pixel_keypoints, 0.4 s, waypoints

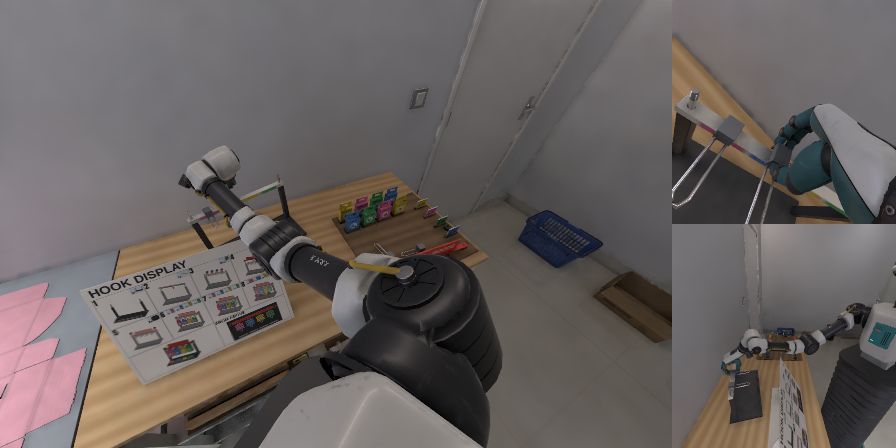R -383 -89 787, -2 65 76, -65 -59 49, 22, tips 15 29 124, 23 65 125, 6 66 125, -10 43 56, -22 41 51. Base. Head -56 46. Camera 732, 0 -69 -72

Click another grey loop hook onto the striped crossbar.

R379421510393467513391460504t502520493i499489497m500490496r500500500l501500500 B500500500 E500500
